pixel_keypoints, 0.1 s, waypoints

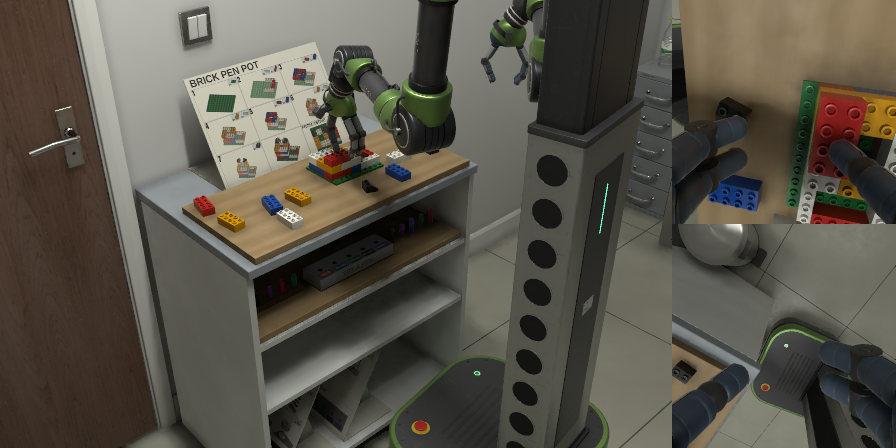R 444 -385 2026, 4 86 51, 98 7 -19, 46, tips 0 -32 145, 12 31 147, -12 31 147. L 25 -185 1901, 13 90 41, -62 -24 74, 53, tips 0 39 147, 12 -32 147, -12 -31 147. Base. Camera 930, -3 -86 -51

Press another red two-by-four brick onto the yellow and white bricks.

R670213500653280500681281499t500500500i500501500m500501500 L503315500501382498517389501t500495499i500499500m500500500 B500500500
